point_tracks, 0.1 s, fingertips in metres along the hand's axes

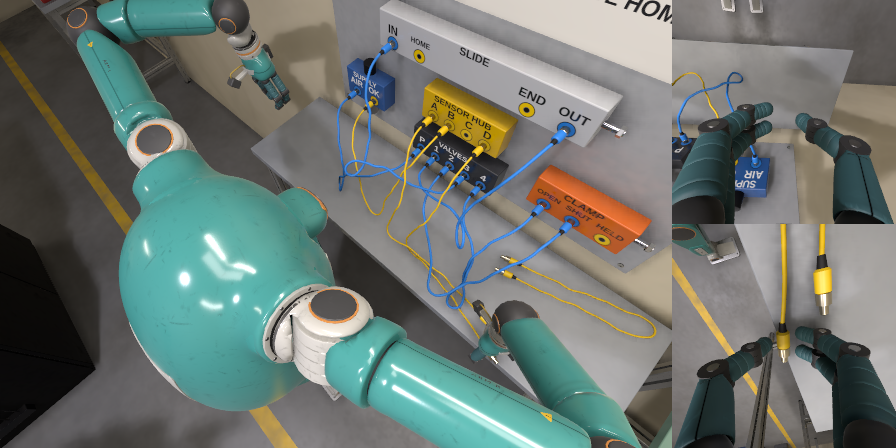R 350 285 818, 17 50 85, 87 -48 11, 25, tips 0 -21 145, 12 20 146, -12 20 146. L -155 -322 920, 23 40 89, -68 -59 44, 25, tips 0 22 145, 12 -20 146, -12 -21 146. Base. Camera 1675, -13 -49 -86
0: (500.2, 336.0, 0.716)
1: (480.6, 353.5, 0.816)
2: (496.7, 343.3, 0.821)
3 thumb: (0.000, -0.021, 0.145)
4 index: (0.012, 0.020, 0.146)
5 middle: (-0.012, 0.020, 0.146)
10: (254.5, 59.6, 0.814)
11: (269.1, 93.5, 0.930)
12: (279.7, 101.2, 0.911)
13 thumb: (0.000, 0.022, 0.145)
14 index: (0.012, -0.020, 0.146)
15 middle: (-0.012, -0.021, 0.146)
base: (0.000, 0.000, 0.000)

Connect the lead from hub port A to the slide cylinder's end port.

0: (499.4, 336.8, 0.722)
1: (480.0, 354.1, 0.821)
2: (496.0, 343.9, 0.826)
10: (254.4, 59.6, 0.814)
11: (269.1, 93.5, 0.930)
12: (279.7, 101.1, 0.911)
13 thumb: (0.000, 0.021, 0.145)
